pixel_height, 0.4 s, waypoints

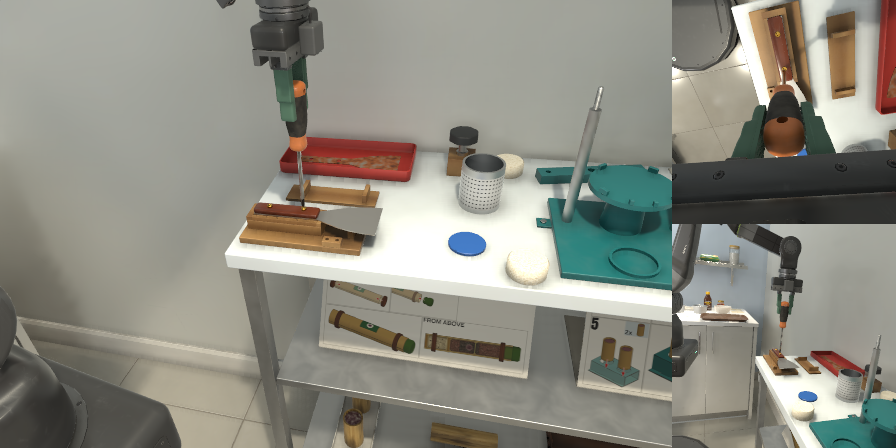R -72 270 672, 0 100 0, 34 0 94, 31. Base. Camera 492, -3 58 82, 100 5 0

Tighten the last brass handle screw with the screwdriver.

R293110215500536500491 B500500500
